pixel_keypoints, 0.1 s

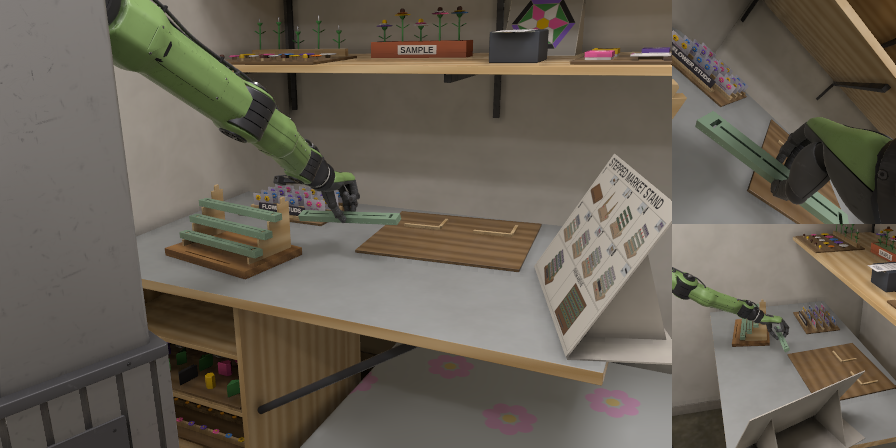R 24 -27 1577, 32 82 47, 42 -57 70, 23, tips 16 28 124, 24 66 126, 7 65 125, -10 38 62. Base. Camera 559, -3 -95 -30

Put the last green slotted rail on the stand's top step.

R476394521488463523495455515t500506499i500499499m500496499r500500500 B500500500
